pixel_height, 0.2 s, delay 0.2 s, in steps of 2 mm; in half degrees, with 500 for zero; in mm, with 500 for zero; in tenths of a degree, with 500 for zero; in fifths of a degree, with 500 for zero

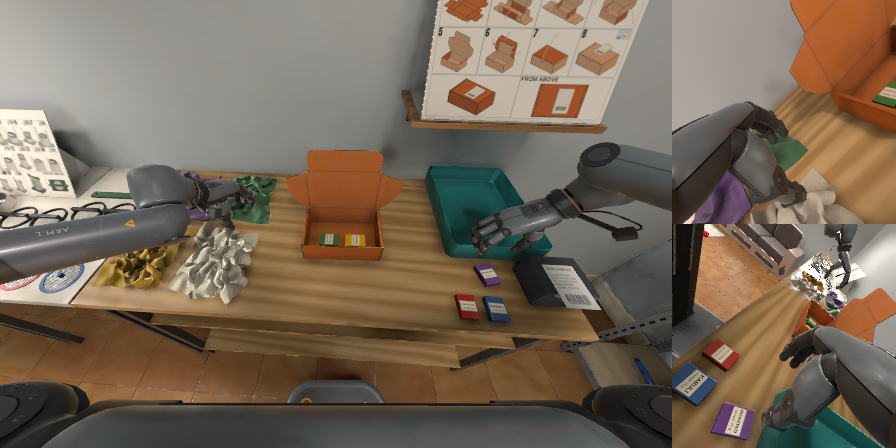R 396 457 306, 0 100 0, -100 0 4, 70, tips 16 3 123, 27 90 125, 6 90 125, -16 90 121. L -259 442 407, 2 100 9, -28 9 -95, 70, tips 16 -4 124, 27 -90 125, 6 -90 125, -16 -91 121. Base. Head 0 50. Camera 1398, 0 77 64, 100 0 0

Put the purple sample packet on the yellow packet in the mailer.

R507259452499482500501t500500500i500500500m500500500r500500500 L239212478t500501500i500500500m500500500r500500500 B500500500
